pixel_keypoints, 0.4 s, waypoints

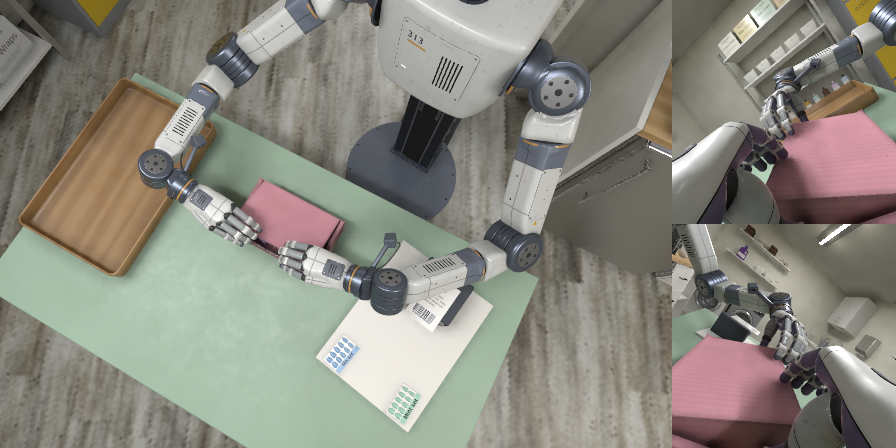R -206 0 967, 51 48 72, 65 33 -68, 74, tips 18 1 124, 21 88 126, 3 91 125, -13 89 122, -27 89 109. L -74 69 950, -53 -5 85, 77 39 50, 73, tips 17 -2 124, 21 -88 125, 3 -91 124, -12 -89 122, -27 -89 109. Base. Camera 1055, -1 -23 -97

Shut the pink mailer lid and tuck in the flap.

R377462498403492496421510512t497521500i500500500m502495501r500500500l500502499 L489550501479552499451534513t498484500i500500500m502505502r500500500 B500500500
